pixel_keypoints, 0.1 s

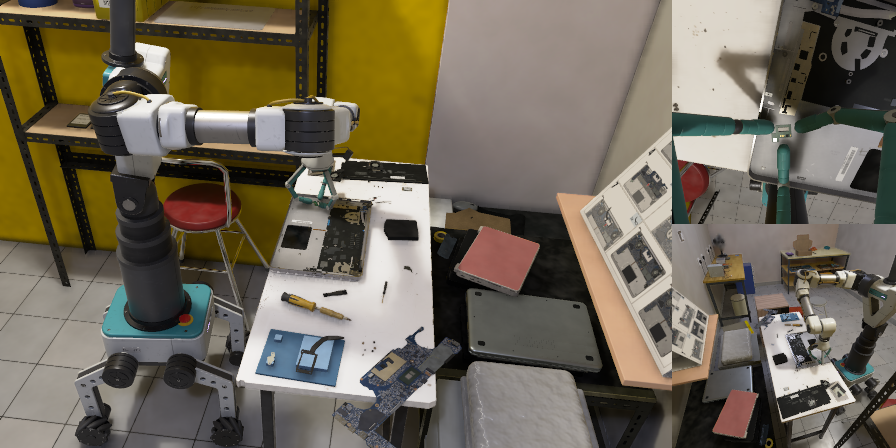R -53 -41 1641, -3 81 59, -39 53 -75, 26, tips 0 -19 167, 17 10 168, -17 9 168. Camera 1668, 4 -81 -59

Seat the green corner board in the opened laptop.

R481409490485458492476474488t500500500i500500500m500500500
